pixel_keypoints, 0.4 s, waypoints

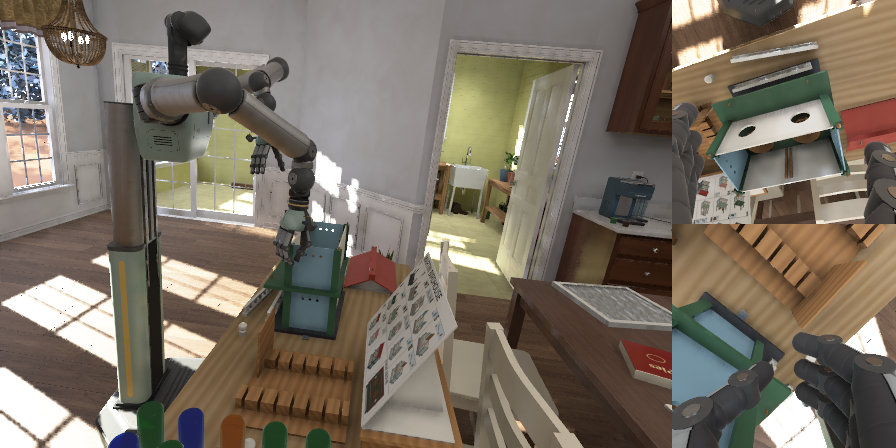R -129 98 1100, -13 97 21, -76 3 -65, 16, tips 0 -18 145, 23 16 147, 0 16 146, -23 16 147. L -246 -208 1392, 4 98 19, 47 -19 86, 126, tips 0 76 145, 23 -74 147, 0 -74 147, -23 -74 147. Base. Camera 709, 9 -96 -27

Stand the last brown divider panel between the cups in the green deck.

R444529454448589452432588467t500500501i500500500m500500500r500500500 L431367501444414498422418505t500500500i500500500m500500500r500501500 B500500500
